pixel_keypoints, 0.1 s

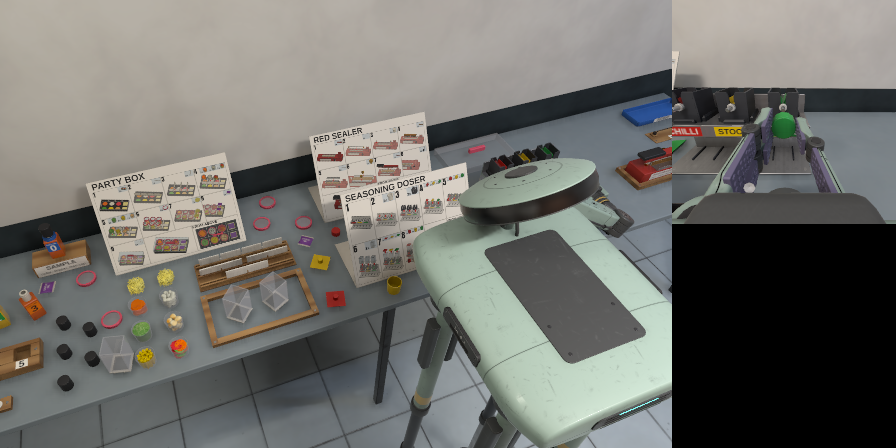R 784 -168 1803, -35 -68 65, 94 -25 24, 28. Base. Camera 2107, 0 -69 -72

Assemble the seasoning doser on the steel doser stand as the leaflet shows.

R750457503723425503731421502 B500500500
